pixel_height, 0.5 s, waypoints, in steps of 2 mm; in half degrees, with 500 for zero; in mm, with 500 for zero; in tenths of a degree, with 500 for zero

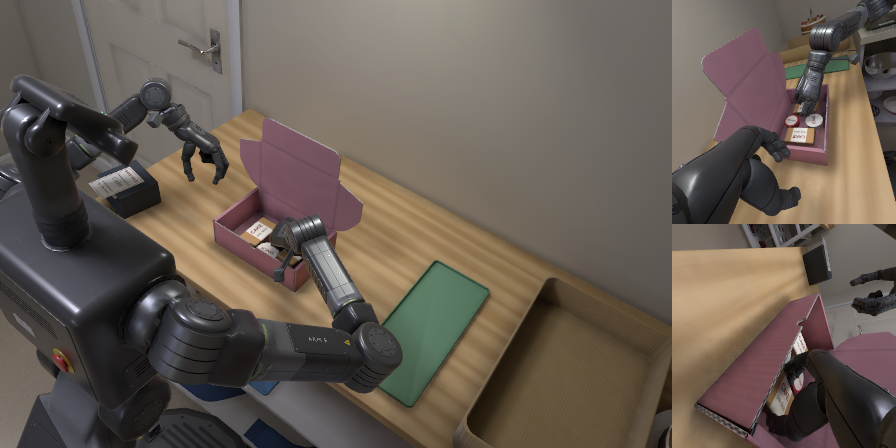R -7 999 908, 36 86 35, -81 11 57, 50, tips 16 15 124, 24 80 125, 6 79 125, -10 43 56, -22 42 51. L -243 882 1029, 0 97 -26, -100 0 -1, 44, tips 15 -18 125, 24 -76 125, 6 -77 125, -10 -40 66, -22 -39 59. Base. Camera 1893, 7 70 71, 100 -9 0

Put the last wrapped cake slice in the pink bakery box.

R294253443501499499485t499512499i500494500m500496499r500499500l501499500 L203176506500500500501t500501500i500500500r500500500l500500500 B500500500
